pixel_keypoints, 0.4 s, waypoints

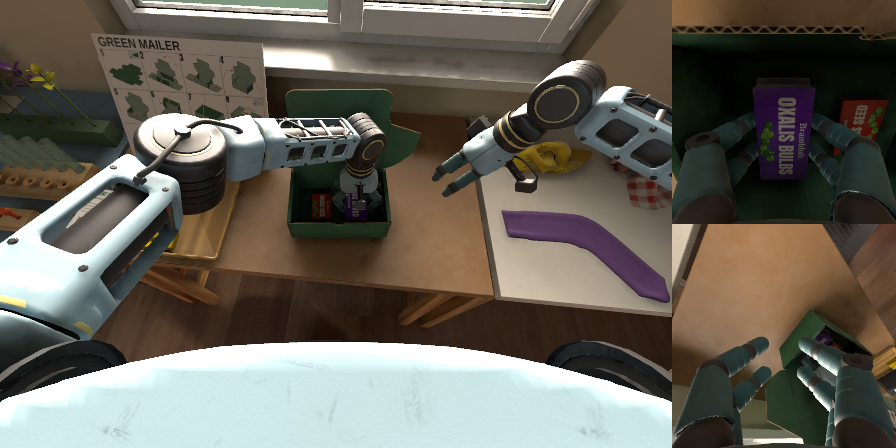R 229 -88 546, -29 34 89, -81 42 -42, 30, tips 19 -23 131, 19 23 131, -19 23 131, -19 -22 131. L 51 -56 702, 0 47 88, -100 0 0, 50, tips 18 33 131, 19 -34 131, -19 -34 131, -19 33 131. Base. Head 0 62. Camera 1412, 0 -47 -88

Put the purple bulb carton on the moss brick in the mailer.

R662379500619427498606438502i500500500m500499500r500501500 L522422500503466500534466500t500506500i500494500m500494500r500506500 B500500500 E499500
